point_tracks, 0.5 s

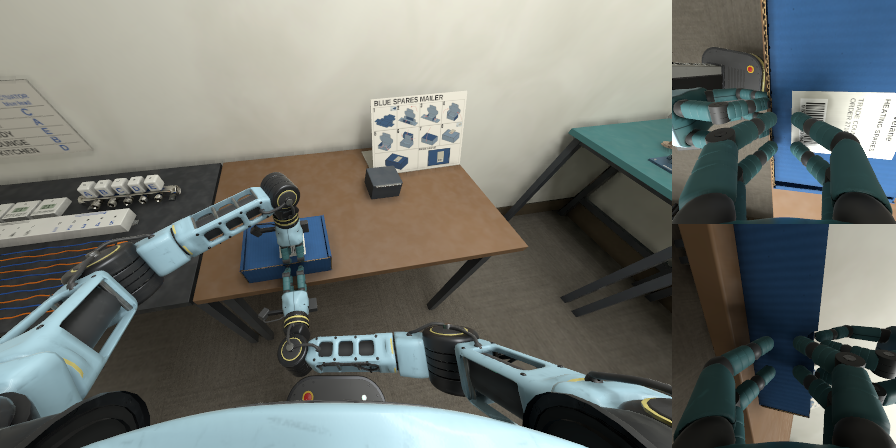R -118 147 651, -16 -60 78, -3 -79 -62, 19, tips 18 -18 131, 19 17 131, -19 18 131, -19 -18 131. L -117 88 639, 2 71 70, -16 -69 70, 14, tips 19 15 131, 19 -15 131, -19 -15 131, -19 15 131. Base. Head 0 52. Camera 1473, 0 -62 -78
0: (295.2, 311.3, 0.557)
1: (295.4, 277.9, 0.663)
2: (293.4, 269.2, 0.639)
3: (0.018, -0.018, 0.131)
4: (0.019, 0.017, 0.131)
5: (-0.019, 0.018, 0.131)
6: (-0.019, -0.018, 0.131)
10: (287.0, 223.9, 0.554)
11: (293.9, 249.2, 0.650)
12: (294.3, 258.5, 0.627)
13: (0.019, 0.015, 0.131)
14: (0.019, -0.015, 0.131)
15: (-0.019, -0.015, 0.131)
16: (-0.019, 0.015, 0.131)
base: (0.000, 0.000, 0.000)
head: (0.002, 0.902)

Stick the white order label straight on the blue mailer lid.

0: (297.0, 315.4, 0.547)
1: (296.9, 281.4, 0.654)
2: (294.9, 272.1, 0.629)
4: (0.019, 0.019, 0.131)
5: (-0.019, 0.019, 0.130)
10: (282.5, 214.2, 0.532)
11: (290.3, 242.3, 0.628)
12: (290.6, 252.0, 0.602)
13: (0.019, 0.016, 0.132)
15: (-0.019, -0.016, 0.131)
16: (-0.019, 0.015, 0.132)
